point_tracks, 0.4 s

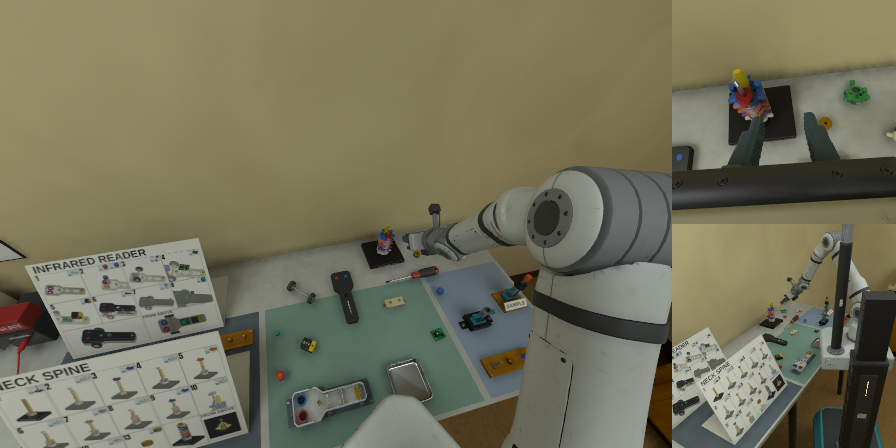R 253 45 816, -14 0 99, 98 -14 14, 41. Base. Head 50 46. Camera 797, 0 -69 -72
0: (430.5, 239.0, 0.697)
1: (402.9, 238.0, 0.811)
2: (420.1, 235.3, 0.820)
base: (0.000, 0.000, 0.000)
head: (0.873, 0.805)

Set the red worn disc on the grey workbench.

0: (410.1, 233.0, 0.707)
1: (384.9, 232.3, 0.820)
2: (401.8, 229.0, 0.830)
